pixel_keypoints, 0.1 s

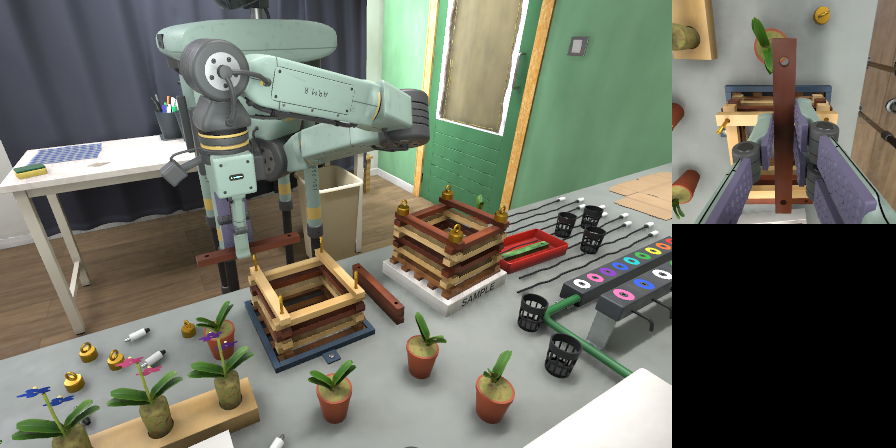R -146 29 568, 1 89 46, -46 -41 79, 15. Base. Camera 471, -1 -89 -46

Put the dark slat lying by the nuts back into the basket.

R435424476447545482440531474 B500500500
